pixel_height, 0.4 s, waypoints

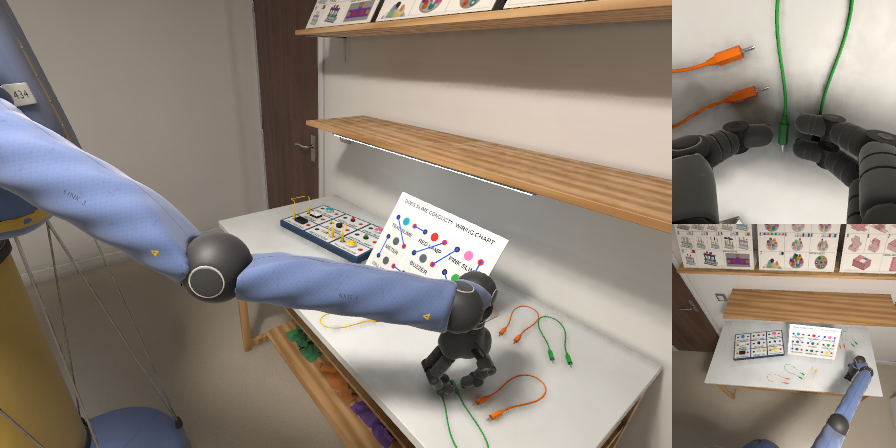R 283 680 584, 0 100 -1, -99 0 -10, 21, tips 0 -23 158, 15 21 160, -15 21 160. Base. Camera 691, 1 42 91, 100 -1 0

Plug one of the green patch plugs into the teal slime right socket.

R456387006501501500501i500500500m500500500 B500500500
